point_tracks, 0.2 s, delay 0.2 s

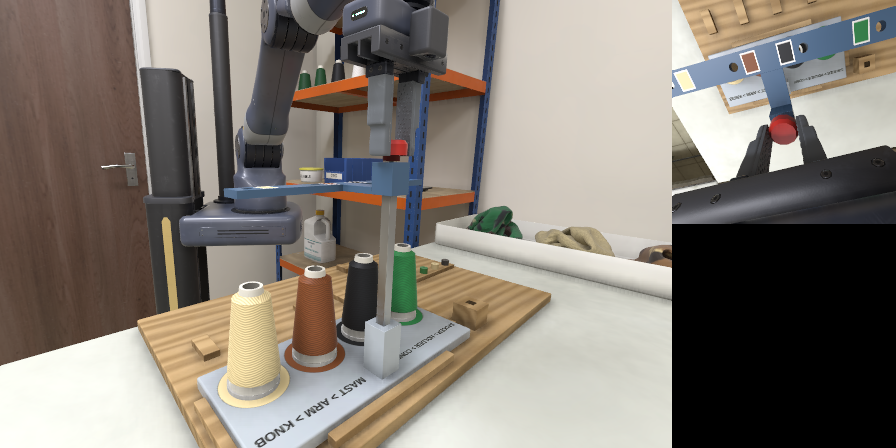R 59 -83 337, -2 98 21, 73 -13 67, 31. Base. Camera 284, 2 -98 -21
0: (398.3, 14.8, 0.312)
1: (376.1, 142.5, 0.320)
2: (406.1, 144.1, 0.354)
base: (0.000, 0.000, 0.000)

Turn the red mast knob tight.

0: (398.2, 14.7, 0.312)
1: (369.4, 142.1, 0.317)
2: (411.4, 144.2, 0.358)
